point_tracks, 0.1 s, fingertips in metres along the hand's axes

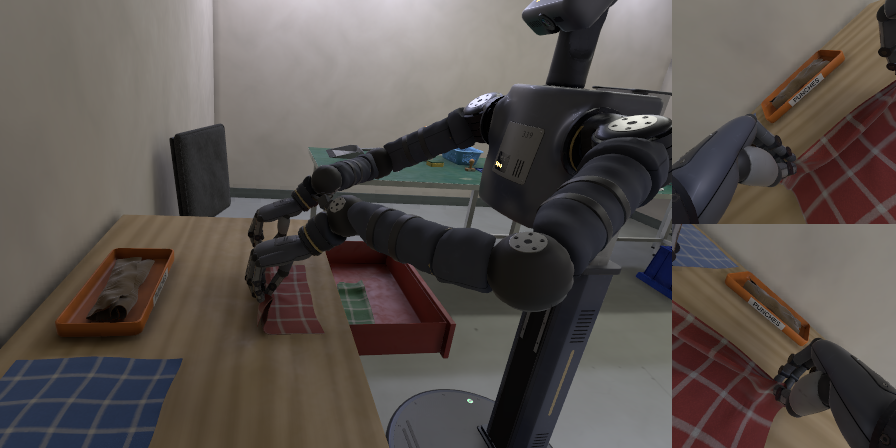R -172 59 967, -29 91 30, -93 -19 -32, 0, tips 16 40 122, 21 55 125, 4 55 124, -12 51 122, -28 53 109. L -138 126 767, -30 89 34, 95 27 13, 0, tips 16 -38 126, 22 -50 126, 4 -49 126, -12 -47 121, -28 -49 109. Base. Camera 1279, 9 -93 -36
0: (275.7, 201.4, 0.931)
1: (267.6, 248.4, 0.970)
2: (259.4, 247.0, 0.963)
3 thumb: (0.016, 0.040, 0.122)
4 index: (0.021, 0.055, 0.125)
5 middle: (0.004, 0.055, 0.124)
6 ring: (-0.012, 0.051, 0.122)
7 little: (-0.028, 0.053, 0.109)
10: (278.4, 233.3, 0.726)
11: (267.7, 290.2, 0.768)
12: (257.4, 287.6, 0.766)
13 thumb: (0.016, -0.038, 0.126)
14 index: (0.022, -0.050, 0.126)
15 middle: (0.004, -0.049, 0.126)
16 ring: (-0.012, -0.047, 0.121)
17 little: (-0.028, -0.049, 0.109)
base: (0.000, 0.000, 0.000)

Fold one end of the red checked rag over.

0: (277.3, 201.1, 0.931)
1: (268.5, 247.9, 0.970)
2: (260.2, 246.4, 0.963)
3 thumb: (0.016, 0.048, 0.119)
4 index: (0.021, 0.049, 0.123)
5 middle: (0.004, 0.053, 0.123)
6 ring: (-0.013, 0.051, 0.122)
10: (281.0, 232.4, 0.726)
11: (269.3, 289.2, 0.768)
12: (259.1, 286.4, 0.765)
13 thumb: (0.016, -0.057, 0.119)
14 index: (0.020, -0.040, 0.122)
15 middle: (0.005, -0.045, 0.124)
17 little: (-0.028, -0.050, 0.109)
